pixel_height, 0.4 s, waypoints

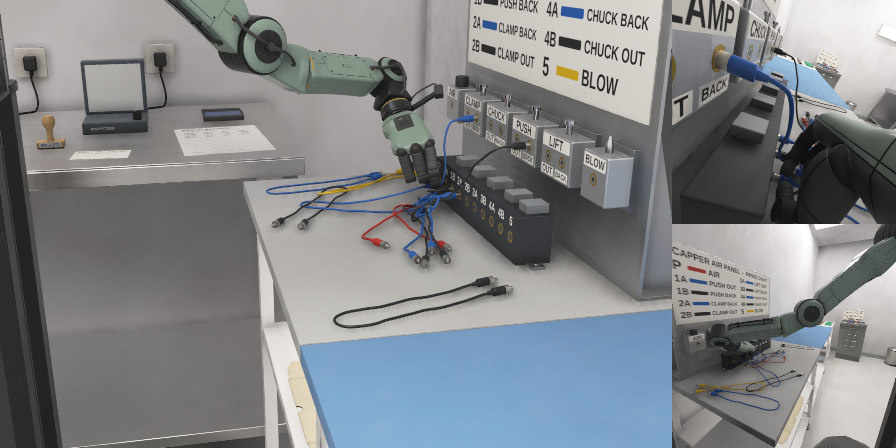R 187 444 1537, 30 94 -14, 1 -15 -99, 0, tips 20 42 129, 25 66 131, 8 55 75, -14 52 67. Base. Camera 477, 0 32 95, 100 1 0

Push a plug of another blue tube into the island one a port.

R434188034500500500500t504522488i503480486m500500500r500500500 B500500500
